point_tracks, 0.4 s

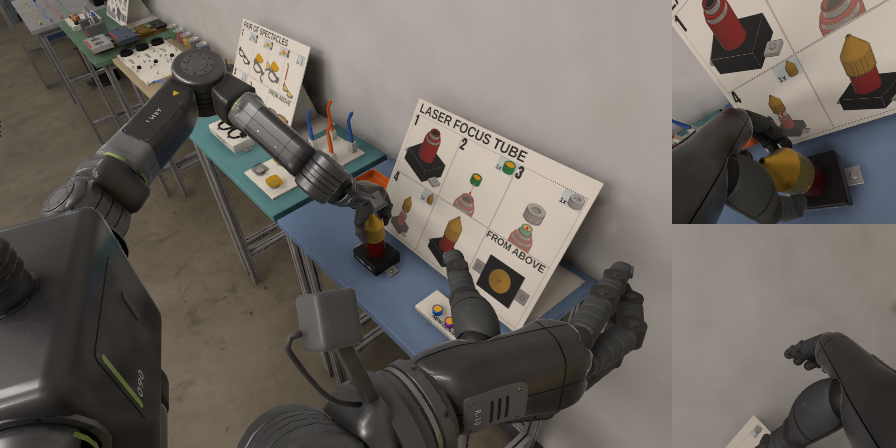R 149 36 358, 38 -52 76, 92 9 -39, 96, tips 15 -12 123, 21 106 124, 4 106 125, -13 107 122, -28 104 102. L 77 8 972, 13 74 66, -61 59 -53, 50, tips 14 -14 125, 24 -79 126, 6 -80 126, -10 -41 62, -22 -40 56. Base. Camera 756, -14 -74 -66
0: (518.8, 397.5, 0.266)
1: (453.8, 260.9, 0.380)
2: (618.5, 281.3, 0.335)
3: (0.015, -0.012, 0.123)
4: (0.021, 0.106, 0.124)
5: (0.004, 0.106, 0.125)
6: (-0.013, 0.107, 0.122)
7: (-0.028, 0.104, 0.102)
10: (366.9, 180.6, 0.893)
11: (362.3, 237.0, 0.953)
12: (381.6, 216.9, 0.991)
13: (0.014, -0.014, 0.125)
14: (0.024, -0.079, 0.126)
15: (0.006, -0.080, 0.126)
16: (-0.010, -0.041, 0.062)
17: (-0.022, -0.040, 0.056)
base: (0.000, 0.000, 0.000)

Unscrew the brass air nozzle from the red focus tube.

0: (517.3, 395.1, 0.267)
1: (452.9, 259.5, 0.381)
2: (617.2, 279.7, 0.336)
10: (366.1, 180.0, 0.895)
11: (354.7, 229.3, 0.974)
12: (388.3, 223.2, 0.974)
13: (0.014, -0.013, 0.125)
16: (-0.010, -0.041, 0.065)
17: (-0.022, -0.040, 0.058)
